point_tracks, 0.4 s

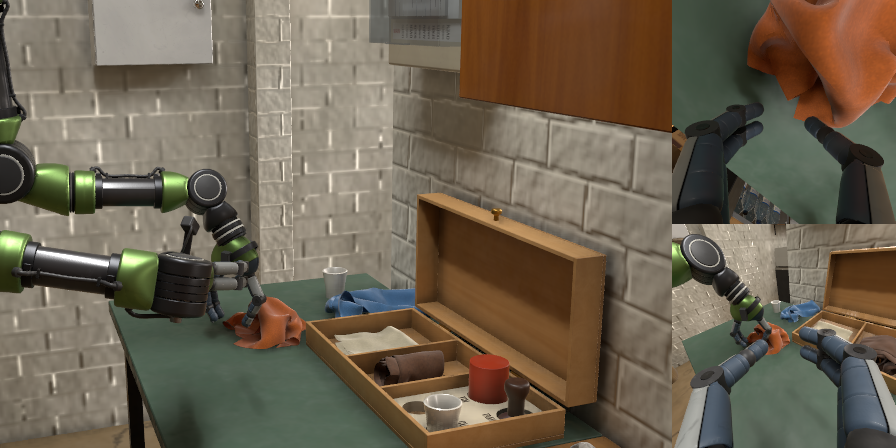R -176 73 1371, 40 0 92, 91 9 -40, 34, tips 0 -26 145, 12 25 147, -12 25 146. L -194 170 1638, -9 96 26, 92 18 -36, 45, tips 0 32 145, 12 -30 147, -12 -31 147. Base. Camera 586, 0 -97 -23
0: (178.7, 274.2, 1.261)
1: (207.1, 268.2, 1.382)
2: (237.2, 272.0, 1.360)
3: (0.000, -0.026, 0.145)
4: (0.012, 0.025, 0.147)
5: (-0.012, 0.025, 0.146)
10: (234.4, 253.0, 1.607)
11: (246.0, 318.4, 1.627)
12: (215.5, 310.8, 1.650)
13: (0.000, 0.032, 0.145)
14: (0.012, -0.030, 0.147)
15: (-0.012, -0.031, 0.147)
base: (0.000, 0.000, 0.000)

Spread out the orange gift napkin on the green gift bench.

0: (178.5, 274.2, 1.261)
1: (206.9, 268.1, 1.382)
2: (237.1, 271.9, 1.360)
10: (235.5, 256.0, 1.606)
11: (246.8, 321.5, 1.626)
12: (216.2, 313.7, 1.649)
15: (-0.012, -0.031, 0.146)
